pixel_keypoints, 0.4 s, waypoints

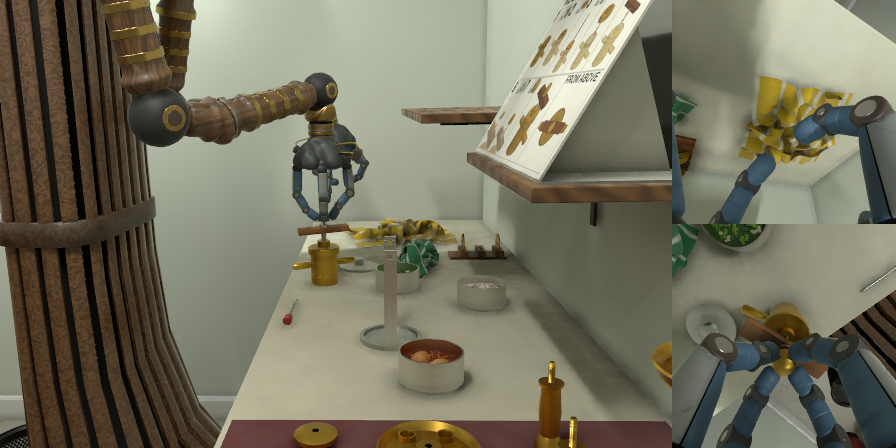R -29 -25 1470, 3 98 19, -100 3 -3, 20, tips 0 -20 177, 20 0 177, 0 20 177, -20 0 177. L 25 -118 1830, 26 89 37, -91 9 41, 33, tips 0 27 163, 143 0 160, 0 -26 163, -146 0 158. Camera 1209, -2 -98 -19

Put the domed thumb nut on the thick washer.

R485410501492486501481486501t500512493i483500490m501484491r517498490 L497381500500440499515437501t500500500i503500497m500500500r501500500
